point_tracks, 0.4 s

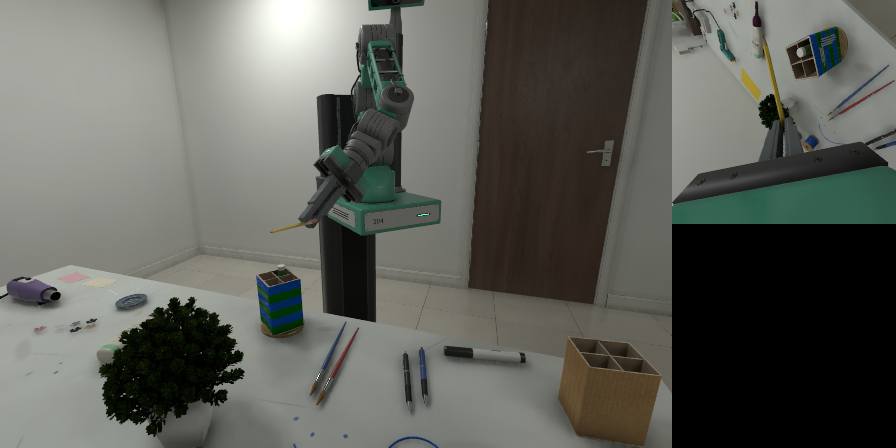R -51 -10 614, -55 75 -37, 64 66 40, 7. Camera 392, -4 -97 -25
0: (342.1, 174.0, 0.658)
1: (303.4, 213.3, 0.609)
2: (312.7, 222.6, 0.620)

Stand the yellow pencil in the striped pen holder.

0: (326.1, 171.9, 0.678)
1: (280.6, 199.7, 0.621)
2: (287.9, 205.9, 0.616)
